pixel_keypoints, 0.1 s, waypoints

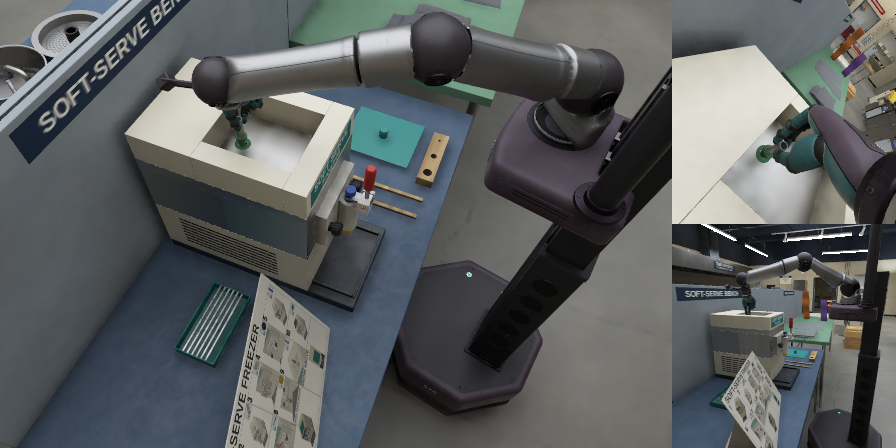R -203 -216 1046, -4 53 84, 12 -84 53, 6, tips 15 33 125, 25 54 126, 6 55 126, -10 43 56, -22 42 51. Base. Camera 1188, 4 -55 -83

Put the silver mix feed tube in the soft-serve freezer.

R395280507402353507404343504t504518494i496487495m500493497r500500500l501499501 B500500500
